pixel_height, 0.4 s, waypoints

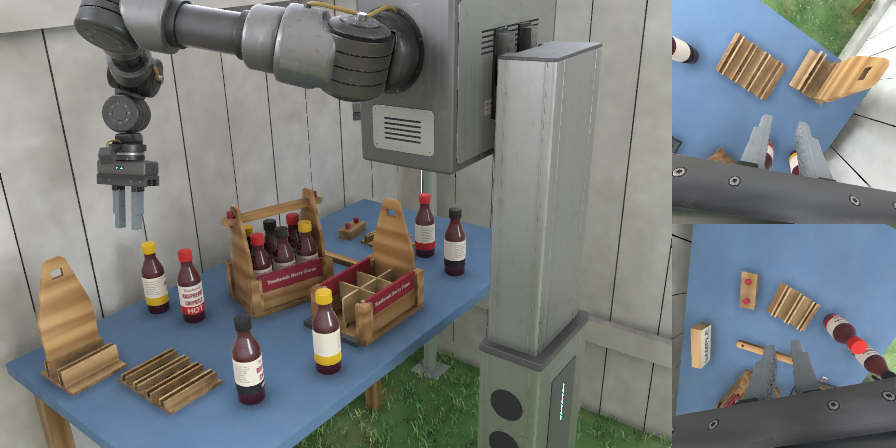R 82 460 1698, 0 100 0, 99 0 -13, 18. L -428 448 1183, -8 97 -24, -94 1 35, 28. Base. Camera 741, -2 37 93, 100 5 0

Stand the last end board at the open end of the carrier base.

R375144282 L048240281500538501500 B500500500
